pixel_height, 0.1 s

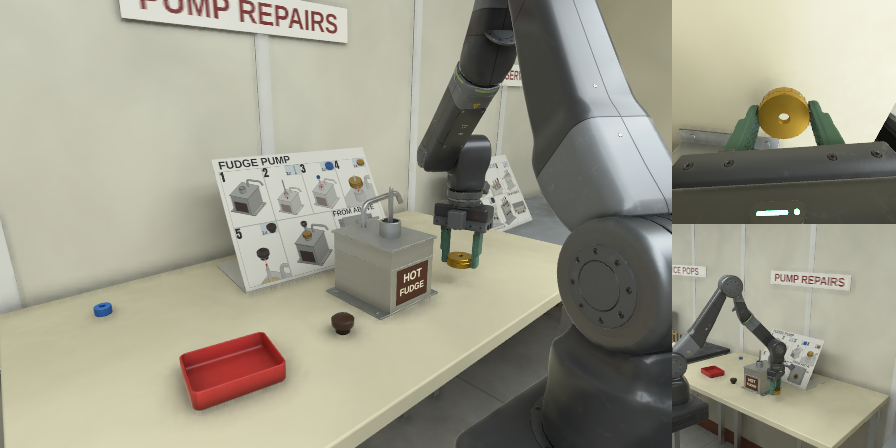R 262 318 814, 0 100 -1, 79 0 -61, 54. Base. Camera 373, 0 28 96, 100 1 0

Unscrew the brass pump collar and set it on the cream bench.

R458271026500506500490 B500500500
